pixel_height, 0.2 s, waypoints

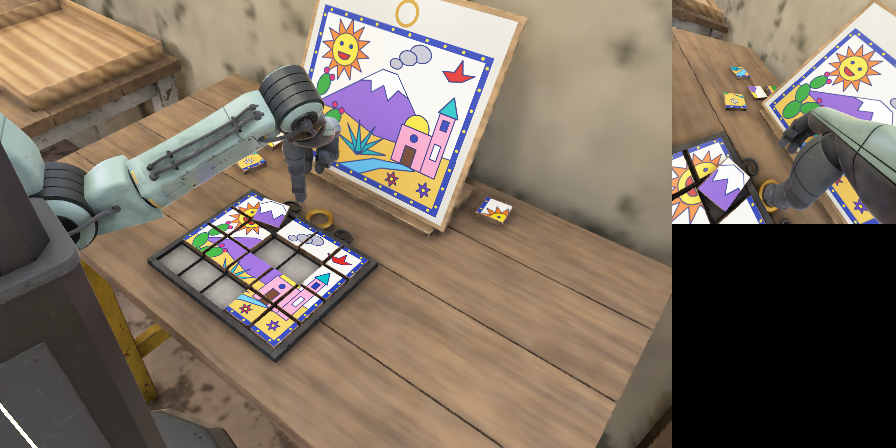R -52 597 766, 0 100 0, 23 0 97, 64, tips 20 14 149, 31 98 150, 8 98 150, -13 49 80. Base. Camera 674, 0 68 73, 100 0 0

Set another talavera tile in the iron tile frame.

R292179078500553499499t500500500i500500500m500500500r500500500 B500500500
